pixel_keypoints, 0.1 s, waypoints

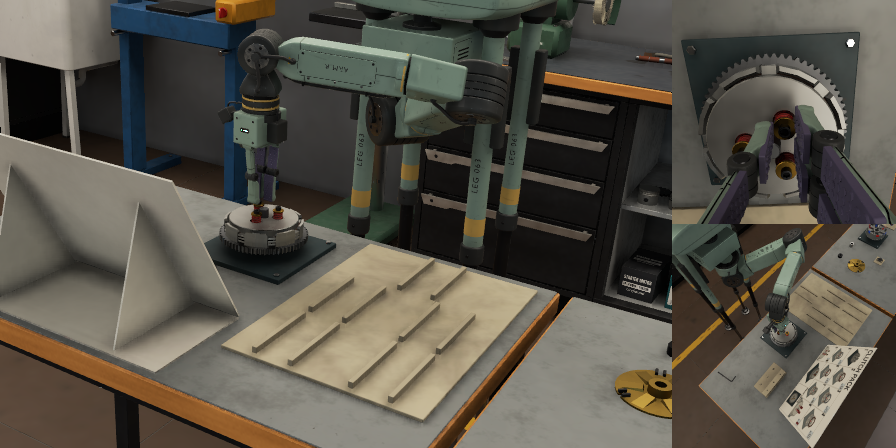R -135 -57 1570, -5 92 38, 55 -29 78, 16. Base. Camera 655, 5 -92 -38

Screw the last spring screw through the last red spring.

R424352500424455498422444501 B500500500
